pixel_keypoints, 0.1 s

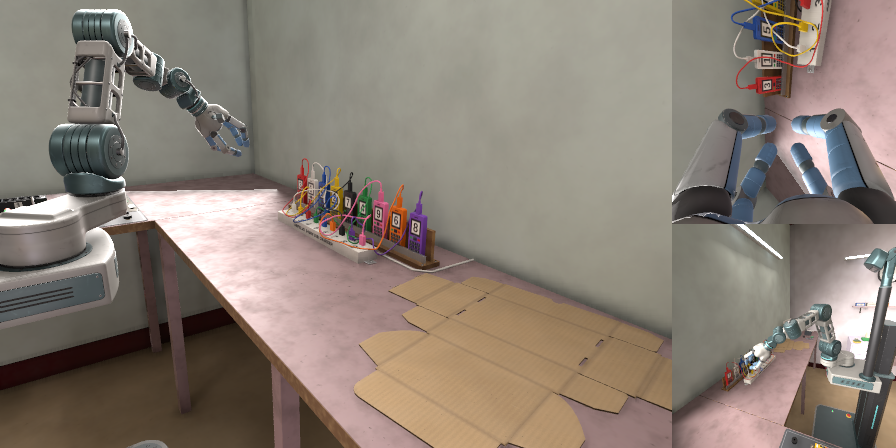R -309 -243 1389, 55 57 62, -84 39 38, 34, tips 0 -27 158, 26 0 157, 0 26 157, -26 0 157. Base. Camera 416, 1 -95 -30

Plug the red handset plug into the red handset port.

R367332482401371481385383482t500499500i500500500m500500500r500500500 B500500500
